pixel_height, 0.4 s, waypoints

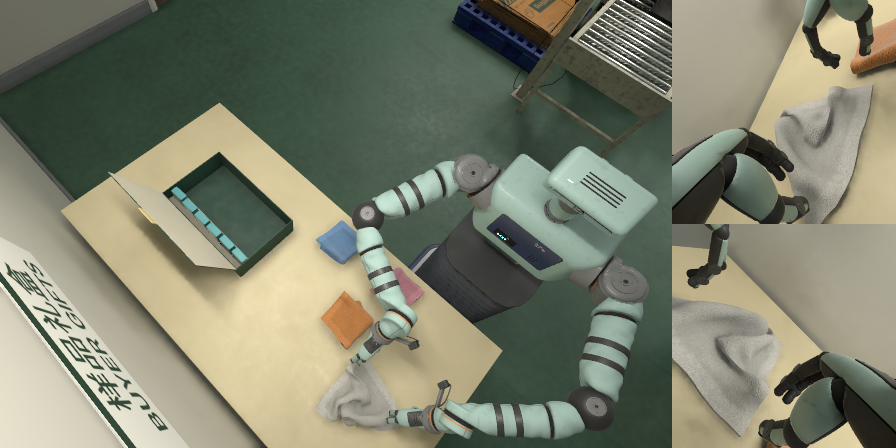R 172 1171 109, 0 100 0, -78 0 -63, 28, tips 12 19 104, 18 60 105, 4 60 105. L 269 1172 -50, 1 100 0, 99 -1 12, 28, tips 12 -19 104, 18 -60 106, 3 -60 105. Base. Camera 1257, 7 91 41, 100 -7 0

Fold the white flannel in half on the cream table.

R364352087500500500499t500500500i500500500m500500500 L401412087500500500501t500500500i500499499m500500500 B523503499
